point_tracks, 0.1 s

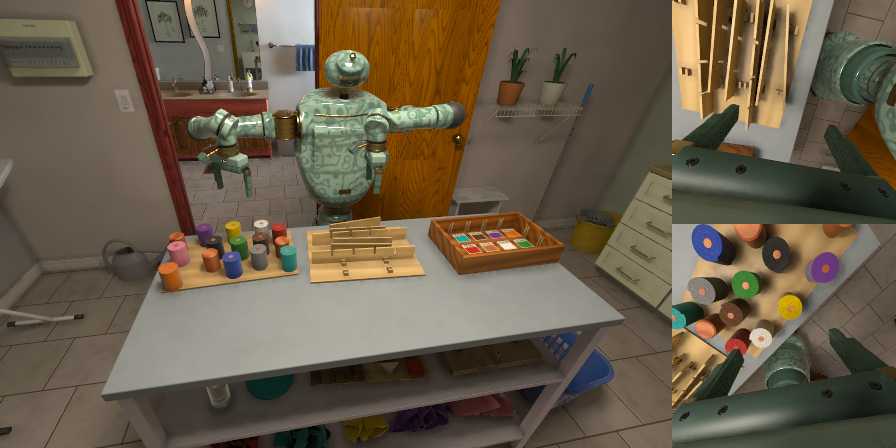R -335 -115 1034, -3 84 54, -90 -25 35, 110. L 130 -145 1113, -2 85 53, -13 -52 84, 110. Base. Camera 1492, 2 -85 -53
0: (227.7, 153.3, 0.969)
1: (249.3, 192.5, 1.011)
2: (218.2, 184.1, 1.056)
10: (374.4, 149.2, 1.050)
11: (367.6, 174.9, 1.167)
12: (375.9, 190.1, 1.058)
base: (0.000, 0.000, 0.000)

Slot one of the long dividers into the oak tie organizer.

0: (227.8, 153.2, 0.969)
1: (249.4, 192.4, 1.012)
2: (218.3, 183.9, 1.057)
10: (374.4, 149.1, 1.050)
11: (367.6, 174.8, 1.168)
12: (375.9, 189.9, 1.058)
base: (0.022, 0.001, -0.002)
